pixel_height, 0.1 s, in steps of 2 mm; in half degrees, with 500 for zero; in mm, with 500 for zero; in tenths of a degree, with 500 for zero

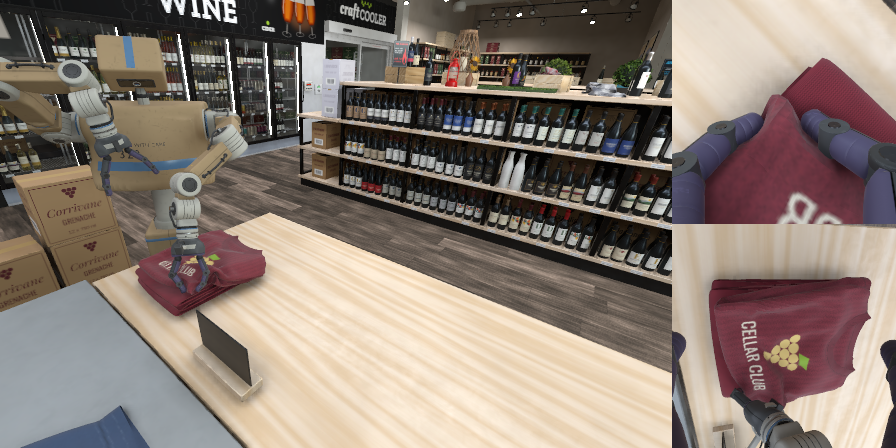R -626 327 947, 15 97 18, 60 -24 77, 126, tips 0 -74 146, 0 74 147. L -415 594 763, 7 92 -40, -99 0 -17, 24, tips 0 20 147, 0 -21 147. Base. Camera 1469, 1 44 90, 100 -3 0

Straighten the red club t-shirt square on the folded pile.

R132179571i500500500 L190287437500500500489t500493500i500505500 B500500500
